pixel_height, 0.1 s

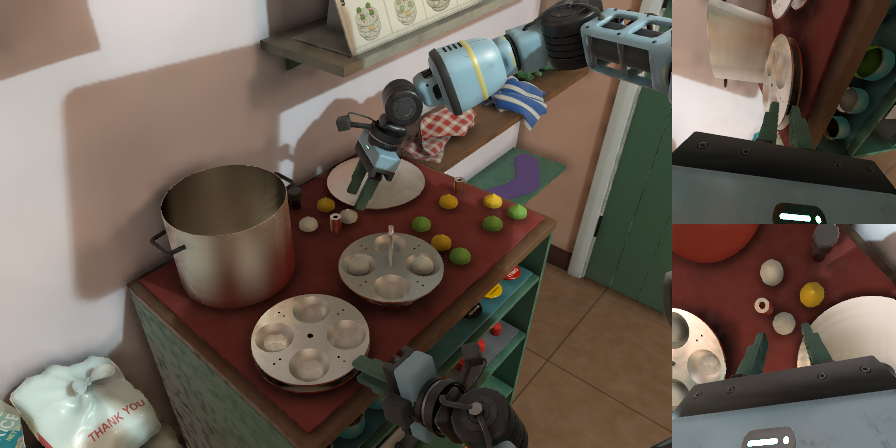R 14 634 927, -41 90 -10, -23 1 97, 48. L 12 650 508, -67 33 67, 23 94 -23, 16. Base. Camera 699, -3 60 80, 100 4 0

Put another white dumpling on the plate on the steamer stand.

R354198058500499501500 L364370049
